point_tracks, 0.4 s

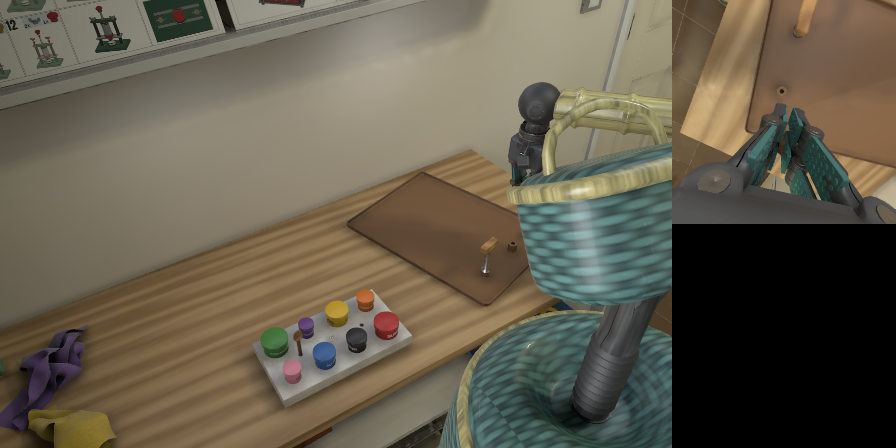R 444 -77 1282, 6 77 64, -69 -43 58, 6. Camera 949, -7 -78 -63
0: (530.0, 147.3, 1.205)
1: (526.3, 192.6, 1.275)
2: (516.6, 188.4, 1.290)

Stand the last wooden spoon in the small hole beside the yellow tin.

0: (501.5, 149.3, 1.148)
1: (497.9, 196.3, 1.218)
2: (490.5, 192.6, 1.230)
